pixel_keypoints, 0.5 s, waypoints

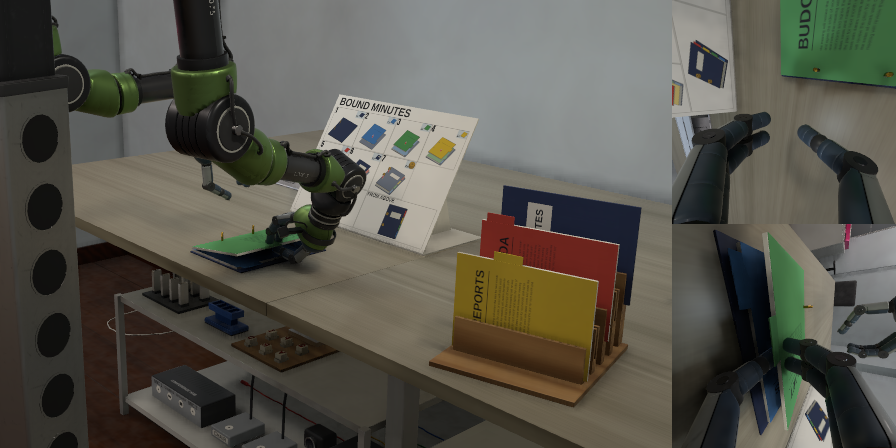R -116 36 1773, -64 25 73, -30 -95 6, 1, tips 0 -11 146, 12 7 146, -12 7 145. L -217 -80 1918, 35 75 56, -65 63 -42, 29, tips 0 24 145, 12 -23 147, -12 -23 147. Base. Camera 565, 2 -96 -28

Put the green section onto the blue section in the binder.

R489506487453542488448515488t500493499i500509501m500508501 L374376500389454499407431501t500500500i500501500m500501500 B500500500
